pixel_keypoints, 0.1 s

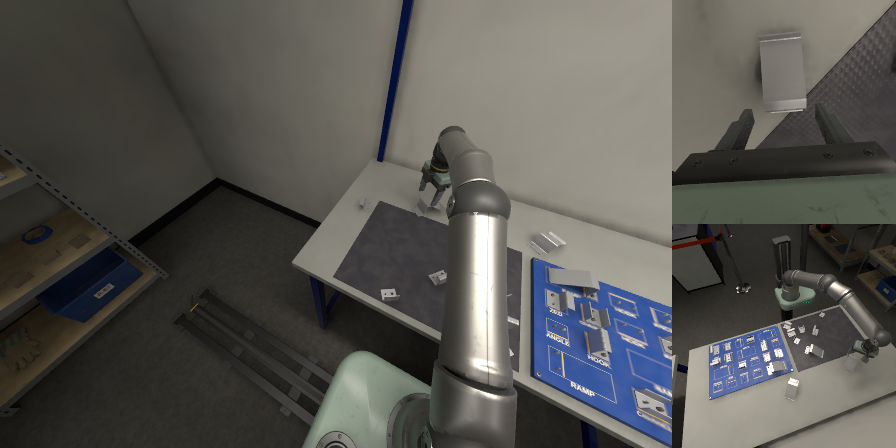R 348 -109 848, -1 66 75, 27 73 -63, 76. Base. Camera 661, 0 -64 -77

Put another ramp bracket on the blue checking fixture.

R600418506584446505596471506 B500500500
